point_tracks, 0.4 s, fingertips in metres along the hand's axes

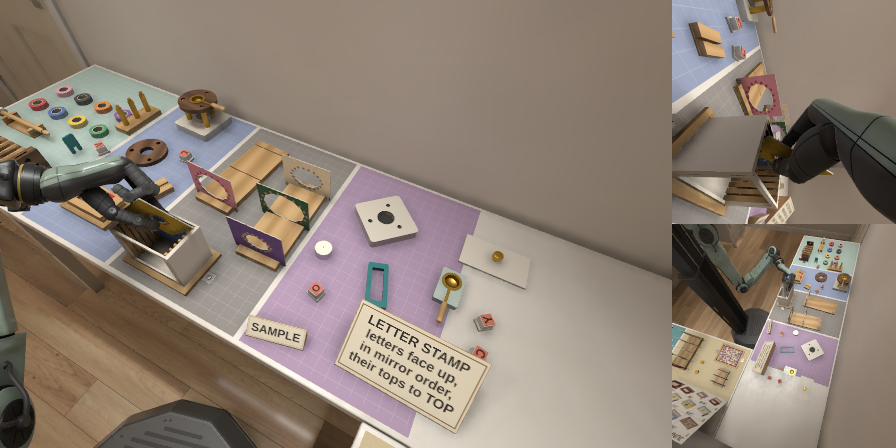R -332 -17 624, 68 61 40, 49 -79 38, 2, tips 18 38 149, 22 64 151, 8 54 77, -13 51 70. Base. Camera 619, 5 -62 -78
0: (93.8, 170.1, 0.577)
1: (152.2, 218.3, 0.620)
2: (160.2, 209.3, 0.628)
3 thumb: (0.018, 0.038, 0.149)
4 index: (0.022, 0.064, 0.151)
5 middle: (0.008, 0.054, 0.077)
6 ring: (-0.013, 0.051, 0.070)
base: (0.000, 0.000, 0.000)

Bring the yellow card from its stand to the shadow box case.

0: (91.7, 165.4, 0.568)
1: (149.9, 216.0, 0.610)
2: (160.7, 203.9, 0.621)
3 thumb: (0.020, 0.036, 0.149)
4 index: (0.021, 0.075, 0.151)
5 middle: (0.008, 0.052, 0.090)
6 ring: (-0.013, 0.048, 0.079)
